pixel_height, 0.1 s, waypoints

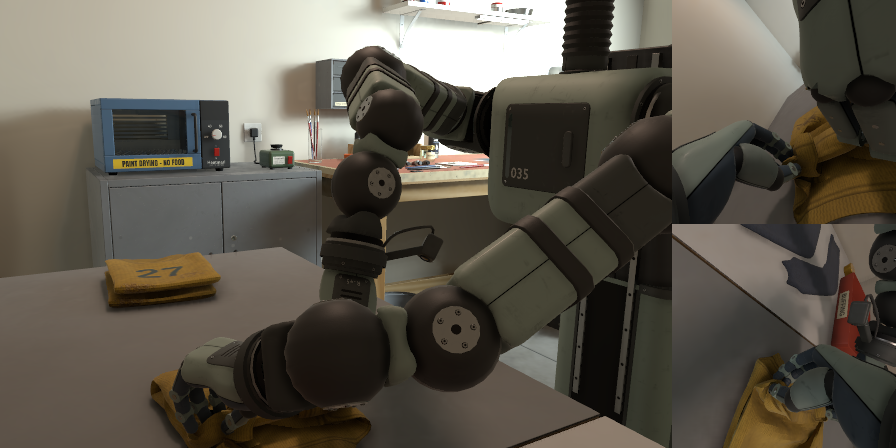R 5 266 526, -20 93 32, -3 32 -95, 4, tips 14 35 103, 18 52 105, 3 51 105, -11 52 104. L -102 270 471, -22 90 37, 76 40 -51, 6, tips 13 -30 104, 19 -47 105, 5 -50 106, -12 -51 104. Base. Camera 310, 0 19 98, 100 -1 0

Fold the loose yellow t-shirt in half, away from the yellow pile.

R339383045499500500544t499472501i500518500m500518499r501517499 L221416041497500499541t500523500i499478499m498482499r501486499 B500500500
